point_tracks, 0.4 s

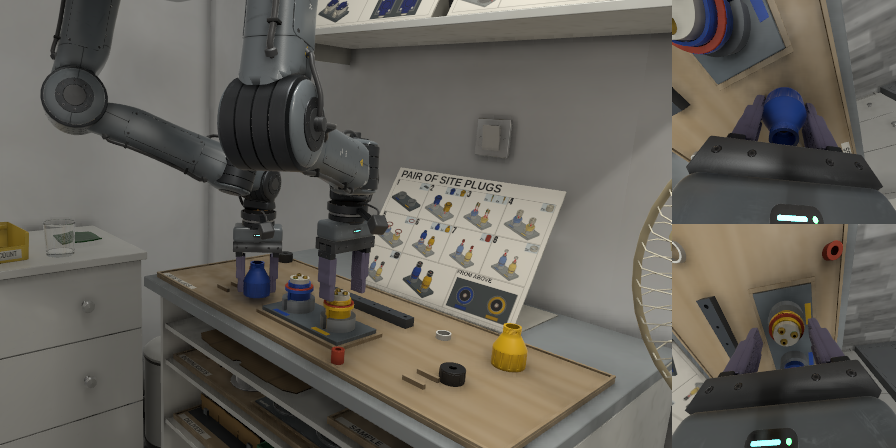R 12 112 986, -5 98 20, -73 10 -68, 65. L -159 122 1146, -5 98 20, -99 -3 -12, 53. Base. Camera 398, 6 -98 -20
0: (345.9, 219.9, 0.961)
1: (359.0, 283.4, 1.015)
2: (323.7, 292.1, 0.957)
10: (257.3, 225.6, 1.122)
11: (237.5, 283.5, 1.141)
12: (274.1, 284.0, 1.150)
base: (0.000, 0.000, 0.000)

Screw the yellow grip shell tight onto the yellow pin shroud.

0: (395.2, 219.2, 0.932)
1: (403.1, 283.4, 0.991)
2: (375.4, 295.0, 0.922)
10: (272.8, 206.1, 1.088)
11: (256.5, 268.5, 1.093)
12: (284.6, 264.7, 1.130)
